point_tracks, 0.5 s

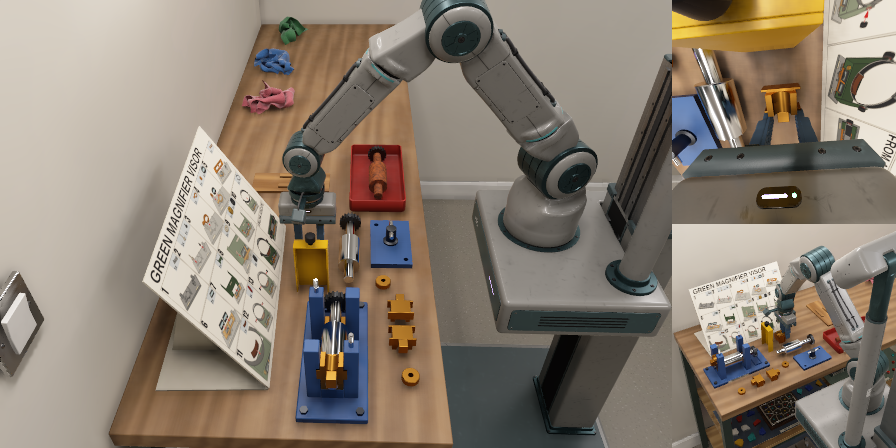R -54 41 1179, 2 76 65, -100 -1 4, 31. Base. Camera 1684, -2 -76 -65
0: (306.3, 197.4, 1.101)
1: (321.2, 242.9, 1.178)
2: (297.2, 242.6, 1.180)
base: (0.000, 0.000, 0.000)

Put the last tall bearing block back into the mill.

0: (306.4, 197.2, 1.101)
1: (314.0, 242.7, 1.178)
2: (304.5, 242.6, 1.179)
